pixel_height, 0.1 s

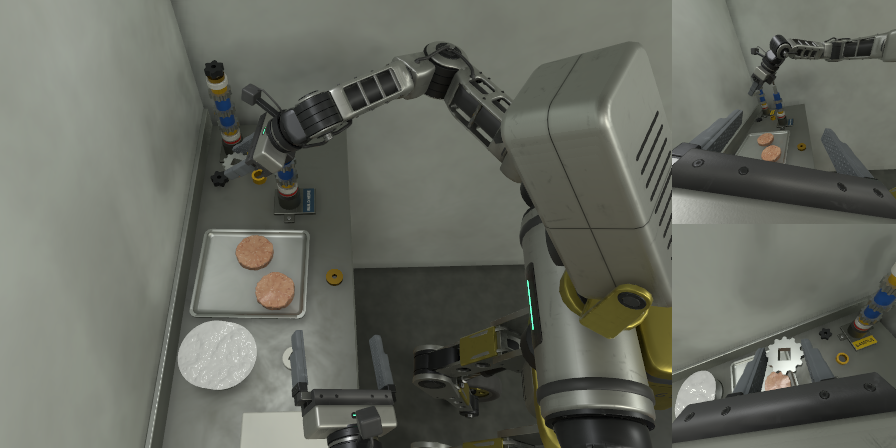R -186 691 592, -74 66 11, 15 0 99, 48. L 0 665 237, -14 7 99, 90 41 10, 110. Base. Camera 930, 0 84 55, 100 0 0

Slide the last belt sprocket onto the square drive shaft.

R249141265500482500490 L337342265 B500500500
